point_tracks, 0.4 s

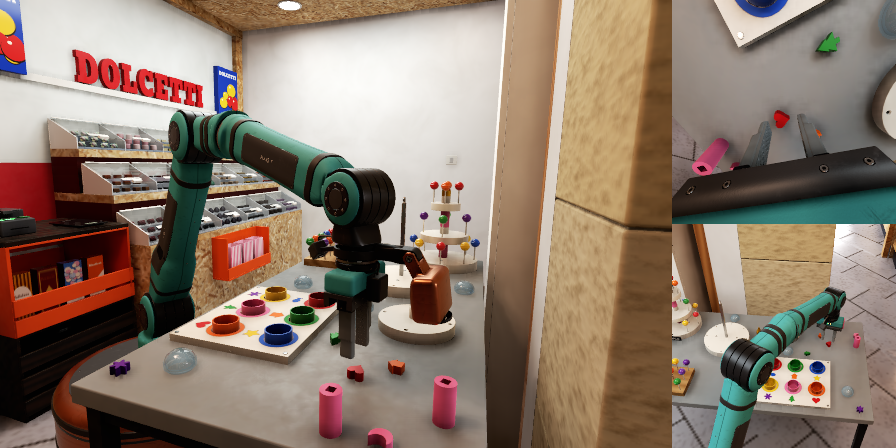R 29 182 596, -1 99 16, 51 -13 85, 38. Camera 1101, 1 -99 -15
0: (355.8, 265.9, 0.578)
1: (344.9, 349.6, 0.572)
2: (362.6, 335.0, 0.621)

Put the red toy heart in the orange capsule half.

0: (358.7, 271.8, 0.571)
1: (347.9, 356.5, 0.565)
2: (365.8, 341.3, 0.614)
